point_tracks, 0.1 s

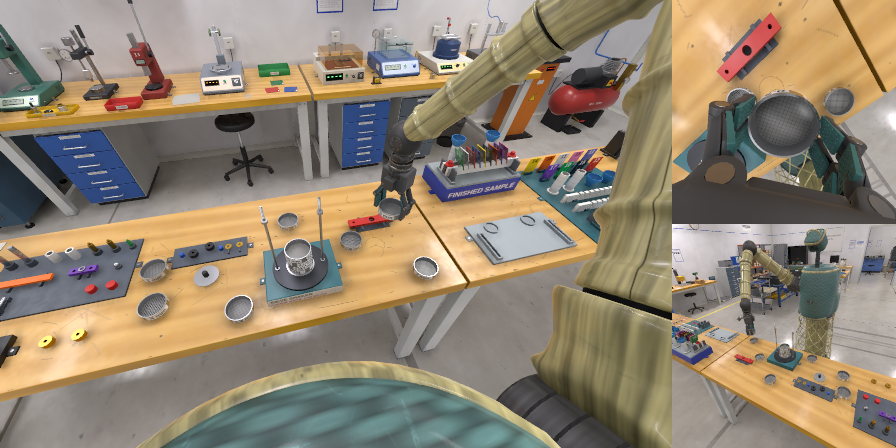R 175 -55 833, 0 69 72, 73 49 -47, 79. Base. Head -15 46. Camera 782, 0 -69 -72
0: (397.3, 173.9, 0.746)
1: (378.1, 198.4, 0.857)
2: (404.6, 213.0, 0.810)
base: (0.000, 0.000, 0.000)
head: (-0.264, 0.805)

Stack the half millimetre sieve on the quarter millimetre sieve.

0: (386.2, 165.0, 0.711)
1: (369.0, 192.7, 0.818)
2: (393.0, 205.9, 0.776)
